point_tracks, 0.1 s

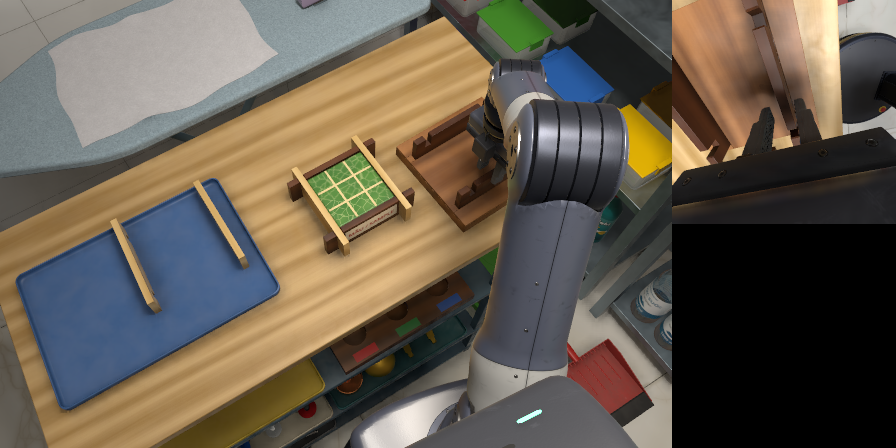R 273 -96 1073, 6 47 88, 55 72 -42, 28. Base. Camera 1009, -5 -47 -88
0: (502.1, 127.1, 0.968)
1: (480.7, 159.4, 1.084)
2: (498.3, 177.9, 1.063)
base: (0.000, 0.000, 0.000)

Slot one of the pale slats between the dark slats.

0: (488.1, 119.8, 0.939)
1: (466.9, 154.3, 1.054)
2: (486.3, 172.2, 1.035)
